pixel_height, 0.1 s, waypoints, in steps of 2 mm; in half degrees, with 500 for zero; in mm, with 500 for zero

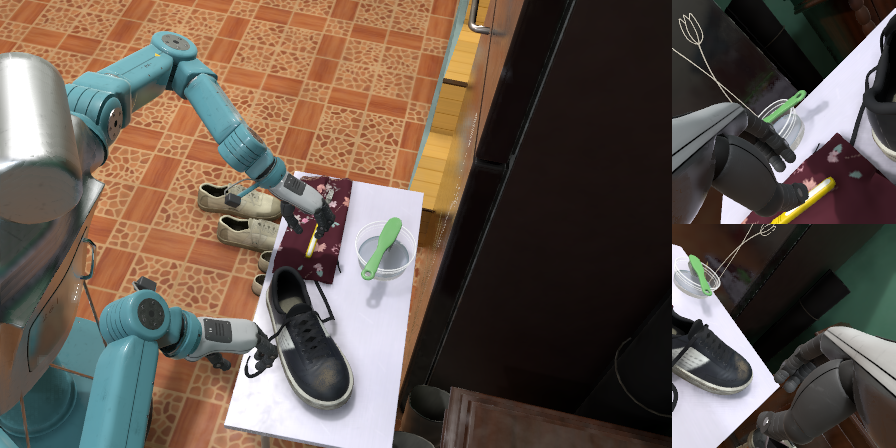R -79 993 498, 14 99 2, 98 -14 17, 36, tips 15 21 124, 21 72 126, 4 72 125. L 18 1131 857, 16 99 -5, -96 17 24, 25, tips 15 -27 124, 21 -67 125, 4 -66 125. Camera 1807, 5 79 61, 100 -6 0

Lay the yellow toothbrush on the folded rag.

R241360406500500500499t500500500i501500500m500499500 L305210351500500499500t500500500i500500500m499499500
